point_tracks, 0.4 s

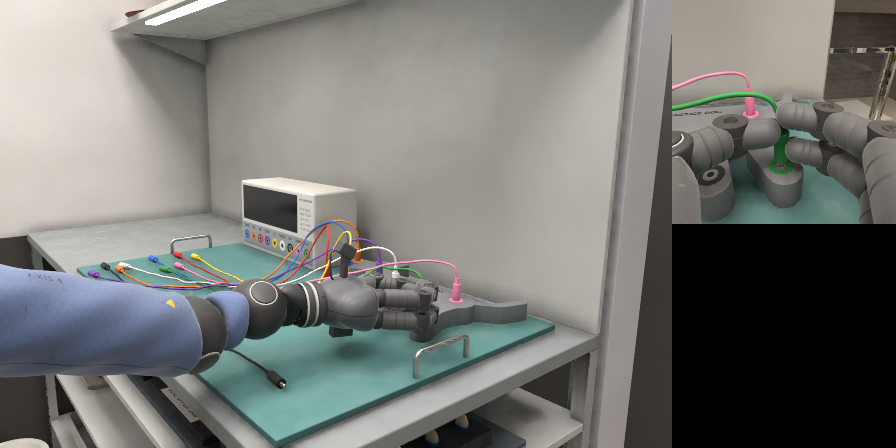R 133 106 816, 89 -1 46, 45 22 -87, 0, tips 0 -14 160, 15 3 160, -15 12 161. Base. Camera 1230, 0 -98 -19
0: (353.9, 299.6, 0.761)
1: (420.1, 291.6, 0.825)
2: (428.0, 296.1, 0.808)
3: (0.000, -0.014, 0.160)
4: (0.015, 0.003, 0.160)
5: (-0.015, 0.012, 0.161)
base: (0.000, 0.000, 0.000)

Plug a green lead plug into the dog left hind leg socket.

0: (352.5, 309.7, 0.764)
1: (418.6, 301.1, 0.828)
2: (426.4, 305.8, 0.811)
3: (0.000, 0.004, 0.147)
4: (0.015, -0.011, 0.151)
5: (-0.015, -0.005, 0.151)
